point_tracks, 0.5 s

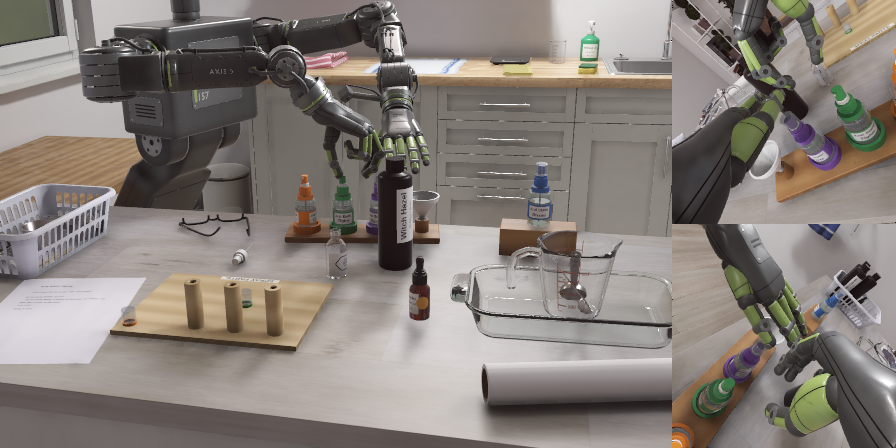R 29 -96 1411, 5 93 36, 100 -7 5, 33, tips 15 23 124, 24 71 125, 6 71 125, -10 40 65, -22 40 58. L 110 -85 1510, 3 99 13, 0 -13 99, 28, tips 56 -104 74, 27 -143 97, 4 -150 106, -17 -145 97, -40 -122 85. Base. Camera 512, -3 -95 -32
0: (348.2, 103.3, 1.368)
1: (336.6, 170.4, 1.410)
2: (366.0, 168.3, 1.413)
3: (0.015, 0.023, 0.124)
4: (0.024, 0.071, 0.125)
5: (0.006, 0.071, 0.125)
6: (-0.010, 0.040, 0.065)
7: (-0.022, 0.040, 0.058)
10: (390.9, 115.5, 1.495)
11: (391.4, 177.8, 1.534)
12: (393.3, 179.5, 1.486)
13: (0.056, -0.104, 0.074)
14: (0.027, -0.143, 0.097)
15: (0.004, -0.150, 0.106)
16: (-0.017, -0.145, 0.097)
17: (-0.040, -0.122, 0.085)
base: (0.000, 0.000, 0.000)

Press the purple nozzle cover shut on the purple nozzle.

0: (299.3, 134.9, 1.291)
1: (287.6, 204.8, 1.332)
2: (318.8, 203.0, 1.335)
3: (0.015, 0.022, 0.124)
4: (0.024, 0.071, 0.126)
5: (0.007, 0.071, 0.125)
7: (-0.021, 0.039, 0.059)
10: (370.9, 138.4, 1.467)
11: (371.7, 200.0, 1.512)
12: (374.6, 203.9, 1.466)
13: (0.056, -0.103, 0.074)
15: (0.004, -0.153, 0.102)
16: (-0.017, -0.144, 0.098)
